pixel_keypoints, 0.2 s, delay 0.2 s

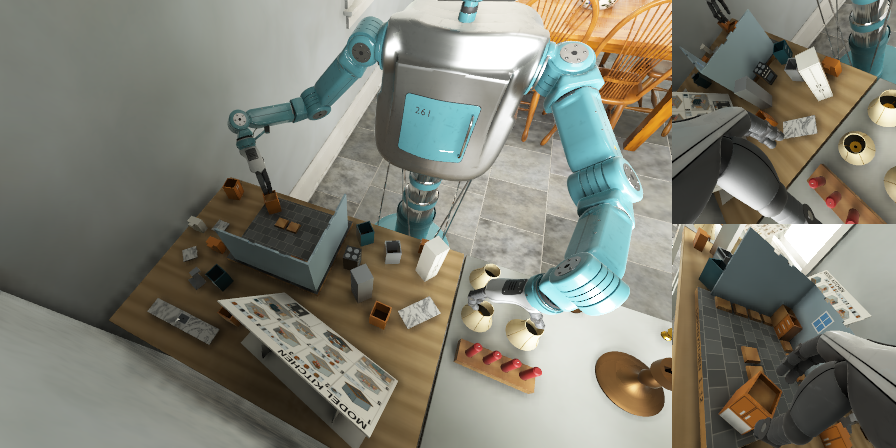R -251 -142 1071, 11 68 72, 35 66 -67, 57, tips 15 11 125, 24 82 126, 6 82 126. L 357 184 630, 35 68 65, 76 21 -62, 96, tips 15 12 123, 21 -106 124, 4 -106 125. Base. Camera 917, -6 -56 -82

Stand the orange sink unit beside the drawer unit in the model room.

R431394504430429499436450491t500494500i500506500m500506500 L670582500 B500500500
